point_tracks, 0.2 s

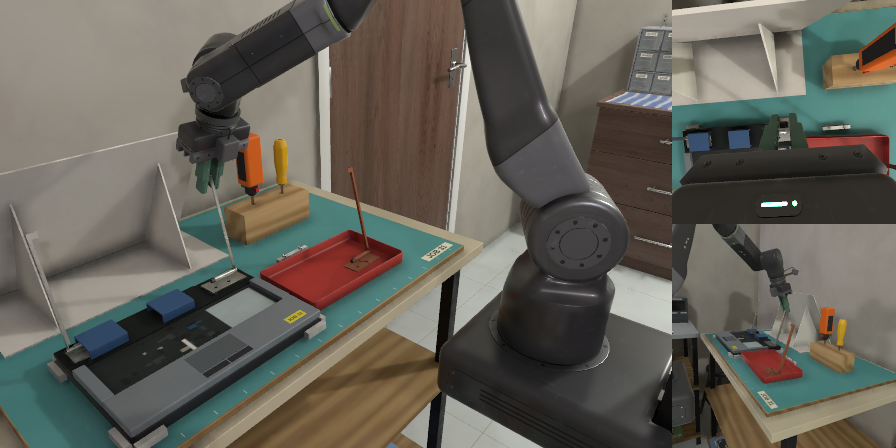R -224 -71 897, -27 74 62, 67 -33 67, 14. Base. Camera 1325, -1 -90 -43
0: (215.1, 123.5, 0.822)
1: (198.7, 185.0, 0.885)
2: (214.8, 179.7, 0.908)
base: (0.000, 0.000, 0.000)

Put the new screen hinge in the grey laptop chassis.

0: (214.3, 119.9, 0.818)
1: (201.6, 180.9, 0.887)
2: (211.2, 177.7, 0.900)
